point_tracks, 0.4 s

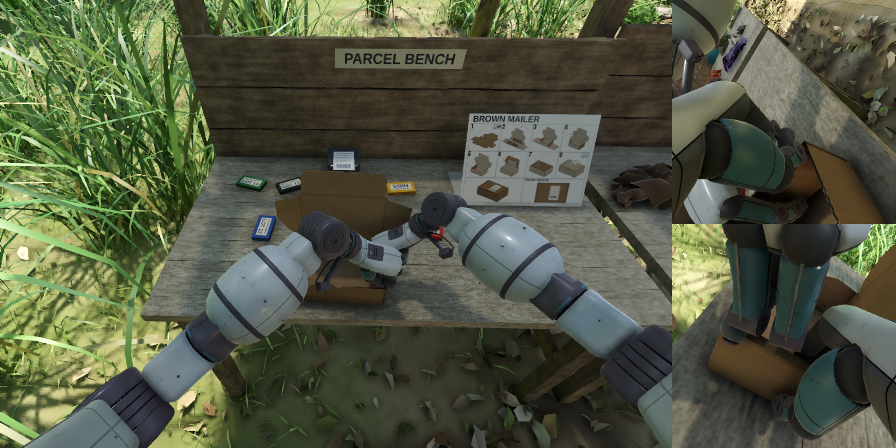R 134 130 901, 0 70 72, -100 -7 7, 4, tips 22 51 150, 29 75 154, 6 76 154. L 118 129 830, 14 39 91, -99 -1 15, 0, tips 47 -81 124, 29 -53 80, 8 -50 80. Base. Head 0 46. Camera 766, 0 -70 -72
0: (388.2, 241.3, 0.815)
1: (387.3, 270.0, 0.900)
2: (378.8, 269.4, 0.902)
3: (0.022, 0.051, 0.150)
4: (0.029, 0.075, 0.154)
5: (0.006, 0.076, 0.154)
10: (380.5, 259.7, 0.721)
11: (377.1, 273.1, 0.832)
12: (385.0, 273.4, 0.828)
13: (0.047, -0.081, 0.124)
14: (0.029, -0.053, 0.080)
15: (0.008, -0.050, 0.080)
base: (0.000, 0.000, 0.000)
head: (0.000, 0.799)

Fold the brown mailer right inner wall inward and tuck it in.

0: (388.3, 241.0, 0.815)
1: (386.9, 269.8, 0.900)
2: (379.4, 269.2, 0.901)
3: (0.023, 0.052, 0.150)
4: (0.030, 0.066, 0.151)
5: (0.006, 0.071, 0.151)
10: (379.2, 264.4, 0.731)
11: (375.7, 276.5, 0.843)
12: (383.4, 276.8, 0.840)
13: (0.045, -0.079, 0.128)
14: (0.029, -0.054, 0.080)
head: (-0.002, 0.799)
